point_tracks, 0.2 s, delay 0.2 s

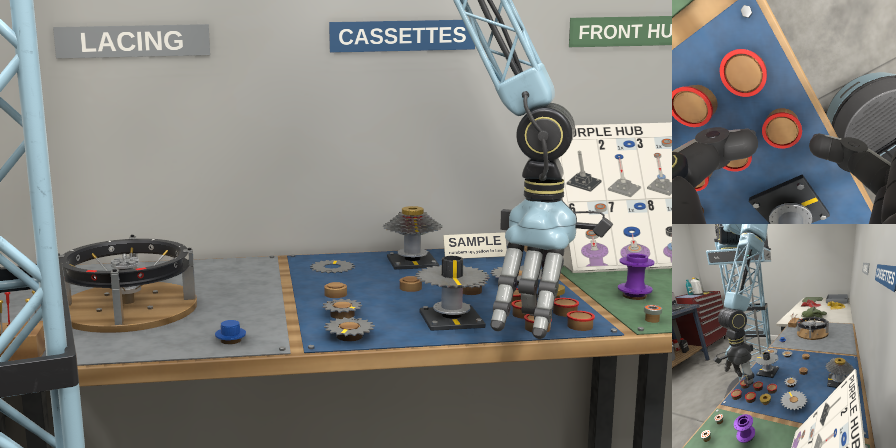R 321 131 1348, 2 97 24, -46 22 -86, 46, tips 0 -36 158, 30 118 163, 0 33 160, -30 122 159. Base. Camera 489, -2 -97 -24
0: (541.3, 232.1, 1.319)
1: (543.7, 299.6, 1.376)
2: (532.9, 312.2, 1.319)
3: (0.000, -0.036, 0.158)
4: (0.030, 0.118, 0.163)
5: (0.000, 0.033, 0.160)
6: (-0.030, 0.122, 0.159)
base: (0.000, 0.000, 0.000)

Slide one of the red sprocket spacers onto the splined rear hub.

0: (540.1, 235.7, 1.322)
1: (542.5, 302.9, 1.379)
2: (531.7, 315.8, 1.322)
4: (0.030, 0.124, 0.157)
5: (0.000, 0.034, 0.160)
6: (-0.030, 0.126, 0.156)
